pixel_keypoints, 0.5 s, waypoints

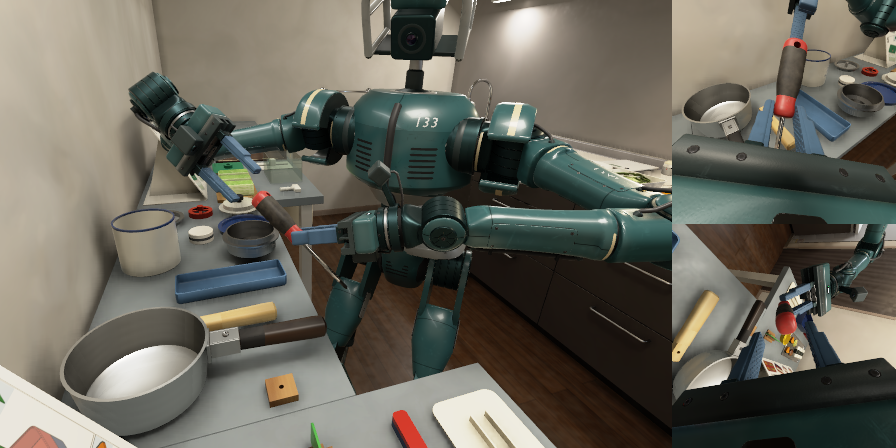R -152 -68 590, 72 69 -10, 64 -71 -30, 52. L -50 18 571, -95 9 29, 28 -15 95, 25. Base. Camera 1280, 3 -91 -40

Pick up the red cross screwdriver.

R367374486404475487430427486 L543506500469514480465518521
